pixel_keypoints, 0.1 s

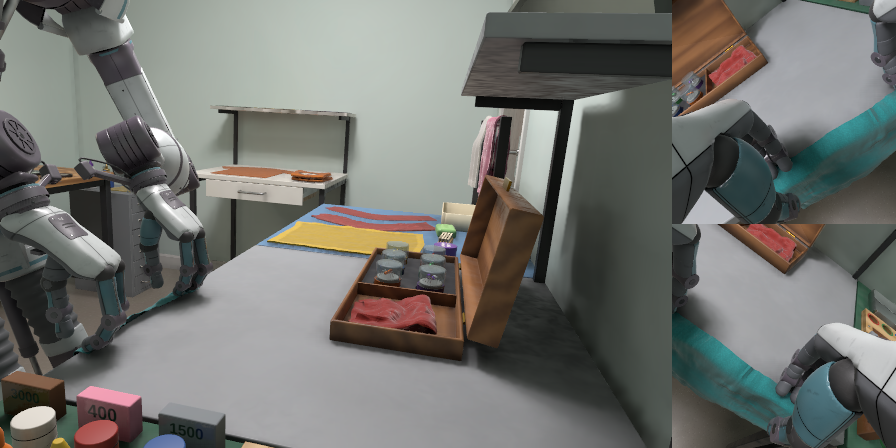R -342 142 629, -15 96 23, 97 18 -13, 28, tips 21 34 153, 29 82 155, 5 82 154. L -293 102 823, -15 96 23, -94 -20 26, 29, tips 21 -34 153, 30 -82 155, 6 -83 154. Camera 1096, 6 -97 -22

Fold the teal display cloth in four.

R248534501228652501263666501t500500500i500500500m500500500 L339489501322583501344592503t500500500i501500500
